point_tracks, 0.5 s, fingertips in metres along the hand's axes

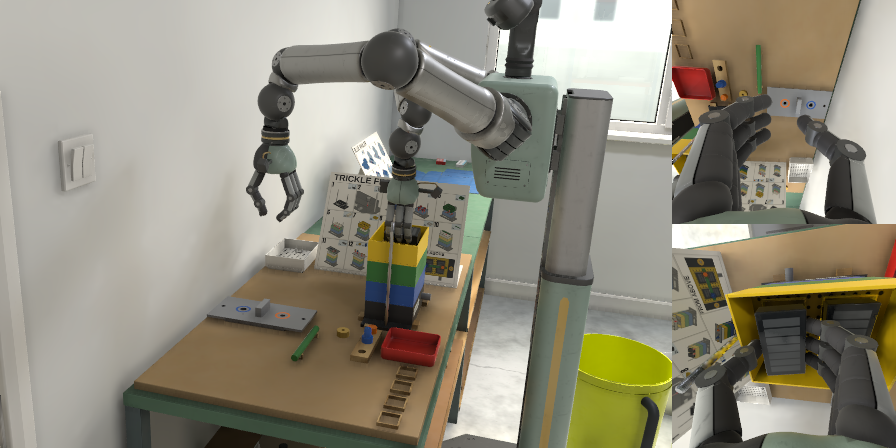R 168 16 1725, 2 90 44, -28 42 -86, 45, tips 0 -32 145, 23 30 146, 0 30 147, -23 30 146. L -135 -30 1477, -5 95 29, -96 -13 25, 30, tips 0 25 145, 23 -23 147, 0 -23 147, -23 -23 146. Base. Camera 739, 4 -96 -29
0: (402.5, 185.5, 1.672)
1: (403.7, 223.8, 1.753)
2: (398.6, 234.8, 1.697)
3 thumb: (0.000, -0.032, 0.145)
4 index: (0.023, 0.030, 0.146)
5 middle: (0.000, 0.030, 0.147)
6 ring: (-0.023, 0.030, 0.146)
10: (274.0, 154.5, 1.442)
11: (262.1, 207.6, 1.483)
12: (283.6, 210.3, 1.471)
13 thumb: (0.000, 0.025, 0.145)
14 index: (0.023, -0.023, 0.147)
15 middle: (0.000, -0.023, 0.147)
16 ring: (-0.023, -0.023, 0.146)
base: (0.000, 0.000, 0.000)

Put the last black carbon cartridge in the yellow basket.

0: (402.3, 190.5, 1.676)
1: (402.8, 229.8, 1.749)
2: (399.0, 238.3, 1.707)
3 thumb: (0.000, -0.013, 0.140)
4 index: (0.023, 0.020, 0.144)
5 middle: (0.000, 0.020, 0.145)
6 ring: (-0.023, 0.020, 0.144)
10: (274.1, 154.5, 1.442)
11: (262.1, 207.6, 1.483)
12: (283.7, 210.3, 1.471)
13 thumb: (0.000, 0.024, 0.144)
16 ring: (-0.023, -0.023, 0.147)
